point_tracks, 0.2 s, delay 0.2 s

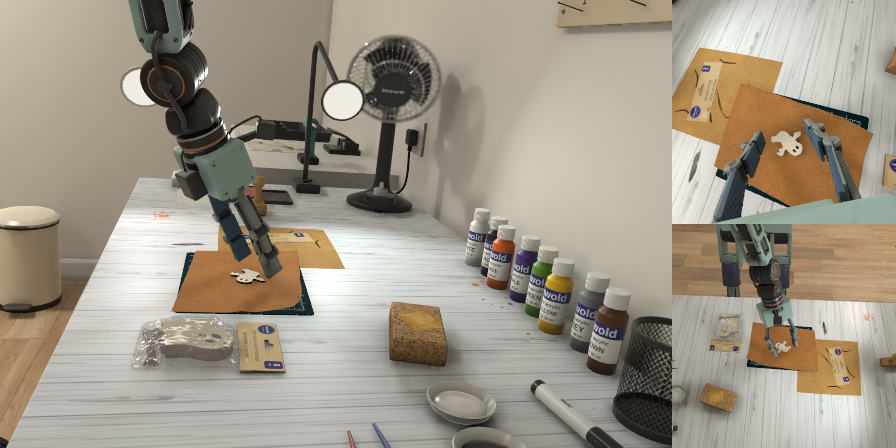R -119 44 877, 27 81 53, 65 26 -72, 69. Camera 322, 10 -96 -26
0: (222.7, 183.8, 0.814)
1: (236.8, 244.7, 0.909)
2: (270.5, 262.5, 0.845)

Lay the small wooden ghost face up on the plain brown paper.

0: (208.4, 140.0, 0.782)
1: (221.8, 206.6, 0.883)
2: (261.9, 224.9, 0.808)
